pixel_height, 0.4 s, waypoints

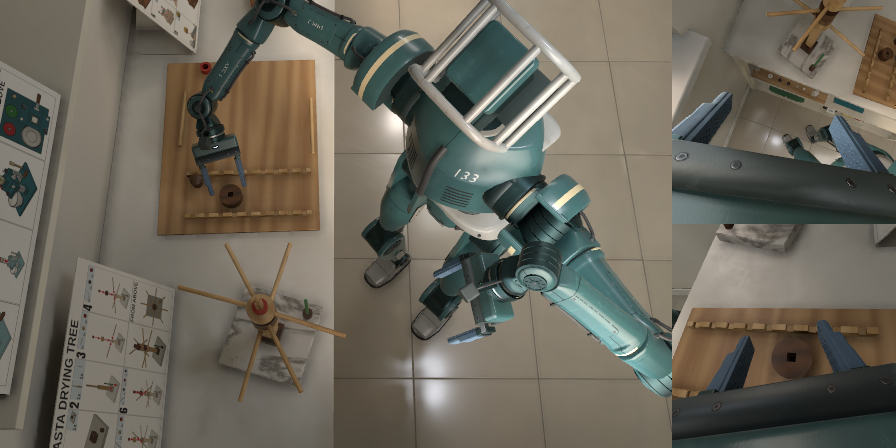R -259 1521 677, 23 63 -74, -95 0 -30, 72. L 209 1139 278, -52 85 -9, -15 1 99, 110. Base. Camera 1614, 1 94 35, 100 -1 0

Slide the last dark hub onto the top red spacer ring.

R229192035500501501500 L448305474 B500500500
